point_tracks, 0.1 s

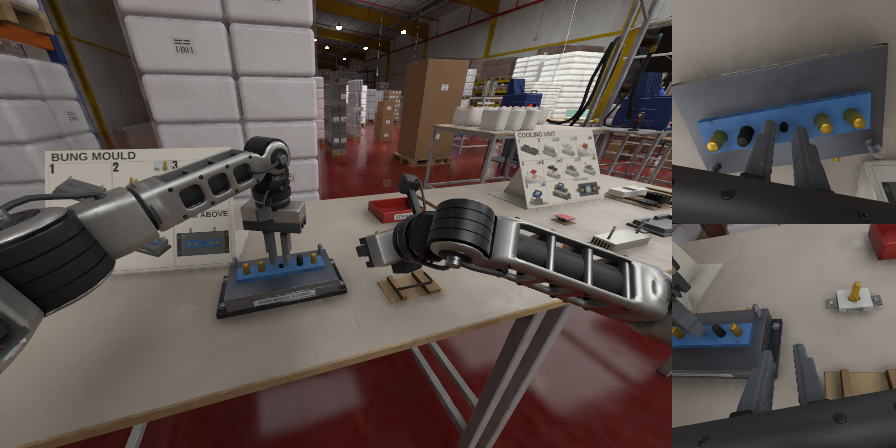R 62 47 469, -38 19 91, 88 -21 42, 20. L -117 70 512, 0 89 45, -99 -6 12, 18. Base. Head -5 27. Camera 1222, 0 -89 -45
0: (408.7, 239.9, 0.360)
1: (358.8, 250.6, 0.460)
2: (376.2, 245.2, 0.477)
10: (272.3, 203.3, 0.458)
11: (270.3, 255.9, 0.515)
12: (287.9, 257.3, 0.510)
base: (0.000, 0.000, 0.000)
head: (-0.087, 0.467)

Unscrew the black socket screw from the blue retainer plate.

0: (408.8, 239.8, 0.360)
1: (358.8, 250.5, 0.460)
2: (376.3, 245.1, 0.477)
10: (272.9, 208.2, 0.463)
11: (270.9, 259.8, 0.519)
12: (288.3, 261.3, 0.515)
head: (-0.088, 0.467)
